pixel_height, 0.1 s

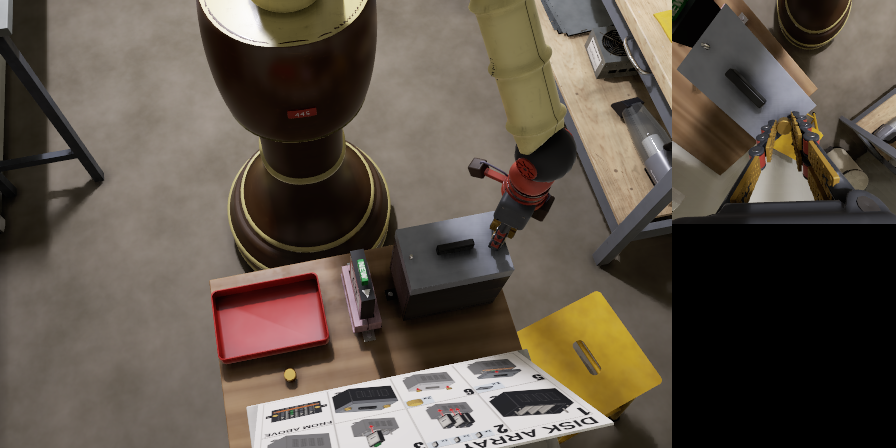R 277 1041 468, -1 100 0, 49 0 87, 23. Base. Camera 1260, -1 90 43, 100 2 0

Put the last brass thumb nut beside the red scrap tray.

R500233220501435500494 B500500500
